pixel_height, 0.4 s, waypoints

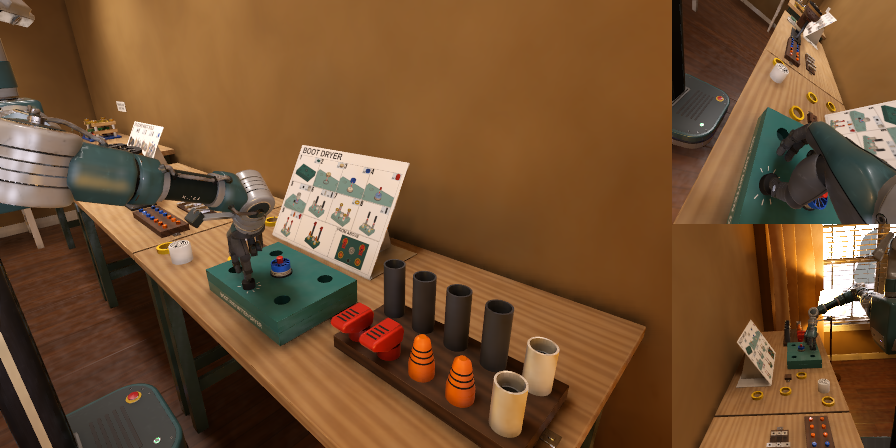R -221 409 766, 2 100 -1, -45 2 89, 33, tips 16 22 123, 24 70 126, 6 70 125, -10 41 66, -22 39 60. Base. Camera 498, -2 37 93, 100 5 0

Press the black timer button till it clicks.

R243274079502499502498t499501501i501500500m500500500r500499499l500500500
